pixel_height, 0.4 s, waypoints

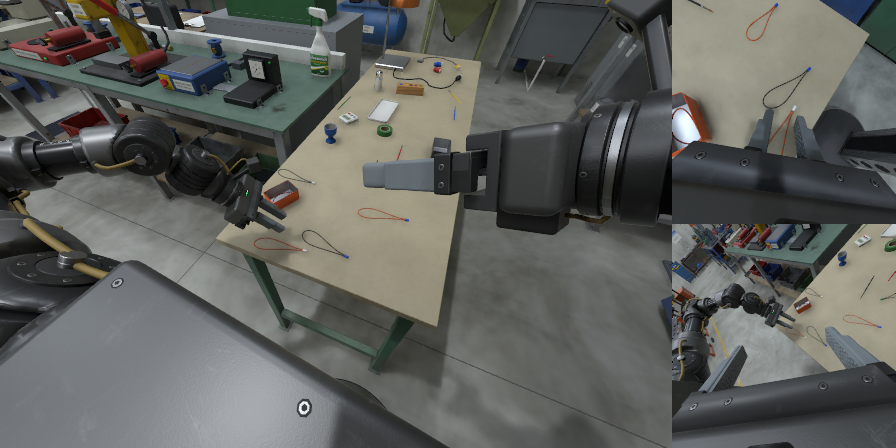R 83 157 200, -59 52 62, 80 29 52, 110. L -136 463 388, 66 75 2, 3 0 -100, 30. Camera 557, 0 77 63, 100 0 0

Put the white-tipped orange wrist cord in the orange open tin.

R418167400 L287235062499516501500
